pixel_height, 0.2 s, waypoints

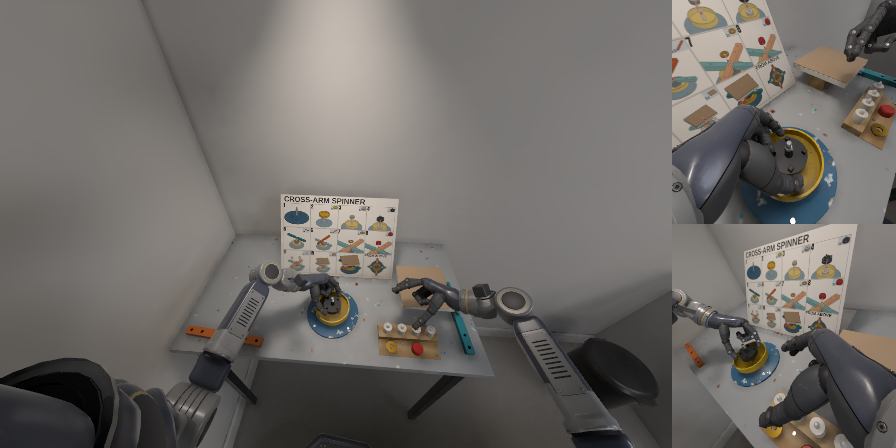R 191 568 318, -78 59 -21, -26 0 97, 93, tips 15 -8 124, 24 99 127, 6 100 125, -10 40 66, -22 39 60. L -14 649 377, 47 81 -35, -59 -1 -81, 41, tips 15 -8 125, 15 -85 126, 6 -43 74, -10 -41 66, -21 -39 60. Base. Camera 709, 0 65 76, 100 0 0

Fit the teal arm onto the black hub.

R409305138501511495477t500515501i500493499m500488500r500500499l501500499 L327297081499496499500t500500500i500500500m500500500r500500500l500500500 B500500500
